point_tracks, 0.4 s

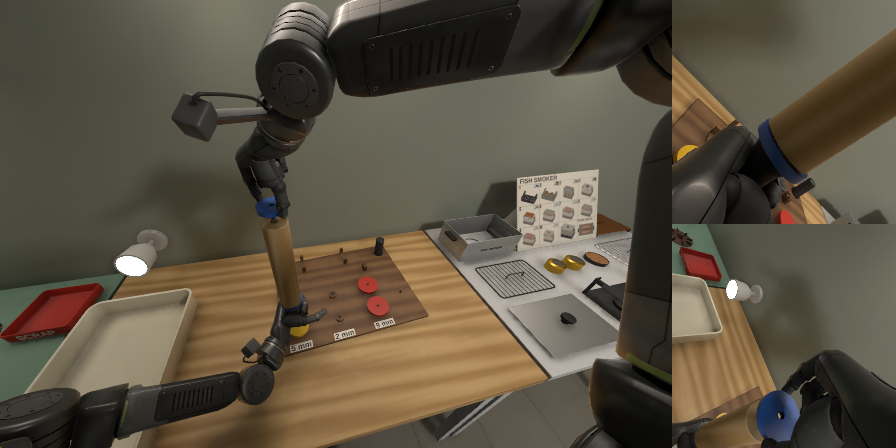R -112 -34 381, 4 76 64, -75 -40 53, 31, tips 14 15 124, 15 77 125, 6 45 63, -10 43 56, -22 42 51. L -57 198 601, 86 -35 37, 51 53 -68, 12, tips 7 -4 123, 20 -28 77, 5 -33 71, -9 -31 67, -19 -30 65. Base. Head -15 36. Camera 647, 0 -80 -59
0: (248.4, 130.4, 0.303)
1: (278.2, 208.6, 0.367)
2: (260.4, 197.9, 0.394)
3: (0.014, 0.015, 0.124)
4: (0.015, 0.077, 0.125)
5: (0.006, 0.045, 0.063)
6: (-0.010, 0.043, 0.056)
7: (-0.022, 0.042, 0.051)
10: (270.5, 319.5, 0.556)
11: (316.5, 301.3, 0.590)
12: (311.2, 292.3, 0.611)
13: (0.007, -0.004, 0.123)
14: (0.020, -0.028, 0.077)
15: (0.005, -0.033, 0.071)
16: (-0.009, -0.031, 0.067)
17: (-0.019, -0.030, 0.065)
base: (0.000, 0.000, 0.000)
head: (-0.260, 0.628)

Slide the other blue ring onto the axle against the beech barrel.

0: (249.1, 135.9, 0.308)
1: (275.8, 210.7, 0.375)
2: (263.3, 203.0, 0.395)
3: (0.015, 0.034, 0.121)
4: (0.017, 0.059, 0.123)
7: (-0.021, 0.041, 0.052)
10: (270.4, 319.1, 0.556)
11: (316.6, 301.2, 0.589)
12: (311.2, 292.0, 0.612)
13: (0.006, -0.004, 0.123)
14: (0.020, -0.028, 0.078)
15: (0.005, -0.034, 0.068)
16: (-0.010, -0.031, 0.065)
17: (-0.017, -0.030, 0.063)
